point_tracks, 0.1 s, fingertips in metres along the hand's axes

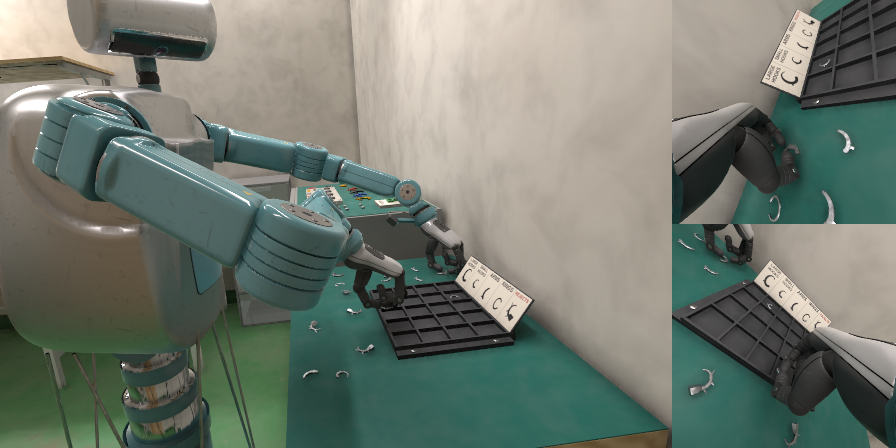R 89 161 741, 7 97 23, 100 -7 -2, 0, tips 18 38 106, 20 52 108, 6 43 69. L 273 124 992, 8 97 23, -77 -9 63, 5, tips 17 -32 107, 18 -62 108, 6 -43 74. Base. Camera 372, -8 -97 -23
0: (379.5, 248.1, 0.714)
1: (377.3, 310.2, 0.741)
2: (388.0, 309.5, 0.741)
3 thumb: (0.018, 0.038, 0.106)
4 index: (0.020, 0.052, 0.108)
5 middle: (0.006, 0.043, 0.069)
10: (444.1, 226.2, 0.964)
11: (440.1, 272.0, 1.000)
12: (449.8, 273.7, 0.984)
13 thumb: (0.017, -0.032, 0.107)
14 index: (0.018, -0.062, 0.108)
15 middle: (0.006, -0.043, 0.074)
base: (0.000, 0.000, 0.000)

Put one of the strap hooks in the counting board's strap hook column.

0: (381.9, 243.6, 0.762)
1: (379.9, 302.0, 0.790)
2: (389.9, 301.0, 0.791)
3 thumb: (0.018, 0.040, 0.105)
4 index: (0.020, 0.050, 0.107)
10: (444.1, 227.8, 0.965)
11: (440.1, 273.5, 1.002)
12: (449.8, 275.2, 0.985)
14 index: (0.018, -0.061, 0.108)
